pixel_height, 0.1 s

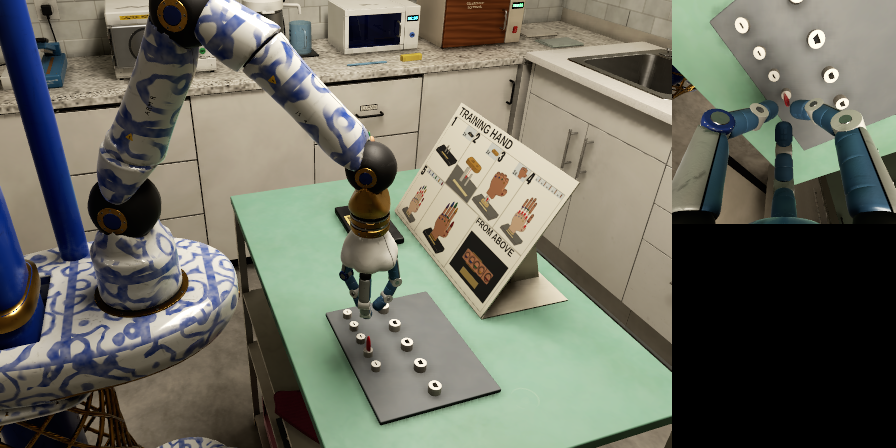R 57 611 757, 2 100 2, 75 -1 -66, 14, tips 0 -15 147, 13 8 147, -13 7 146. Base. Camera 715, 0 52 86, 100 -1 0

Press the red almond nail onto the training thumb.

R367323076500500500501t500500500i500500500m500500500 B500500500
